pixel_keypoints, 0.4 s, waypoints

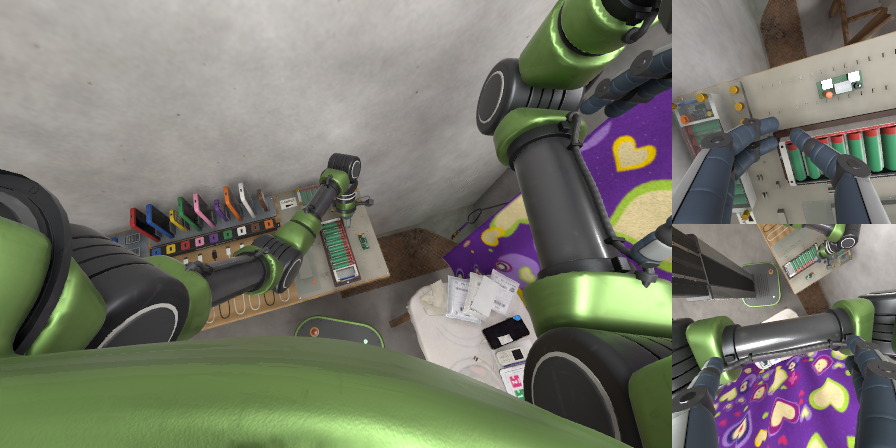R 243 -49 231, 0 41 91, 17 -90 40, 126, tips 0 -75 146, 12 74 147, -12 74 147. L 45 -31 980, 12 27 96, -6 96 -26, 11, tips 0 15 145, 12 -14 147, -12 -14 146. Base. Head 10 66. Camera 1814, 0 -41 -91

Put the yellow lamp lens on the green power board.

R927165507816532504770316504 L501452537506483526497472530t500500500i500500500m500501500 B500500500 E500500
